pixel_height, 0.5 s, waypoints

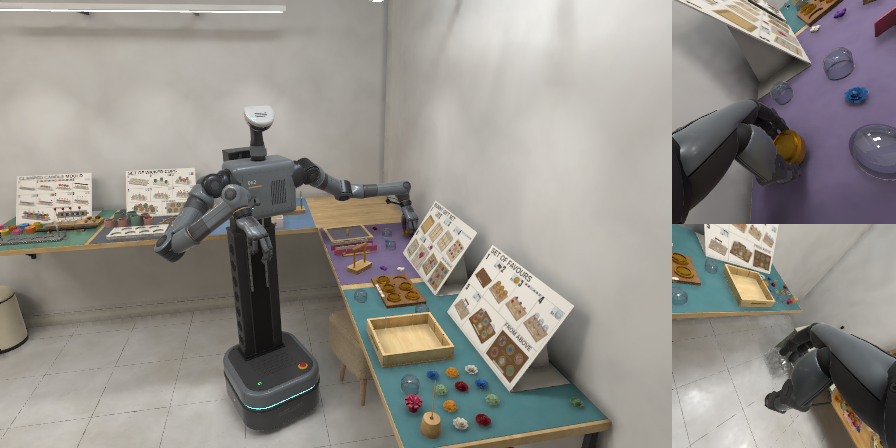R -272 609 1335, -2 100 0, 70 1 -72, 63, tips 17 7 124, 27 86 125, 6 86 125, -13 40 66. L 378 839 2111, 1 100 0, -39 0 92, 48, tips 17 -15 124, 27 -81 124, 6 -79 125, -14 -43 57. Base. Camera 871, 0 35 94, 100 1 0

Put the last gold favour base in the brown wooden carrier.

R258253262t500500500i500501500m500500500r500500500 L407220113500504501485t501486498i499507499m500506499r500500501 B500500500
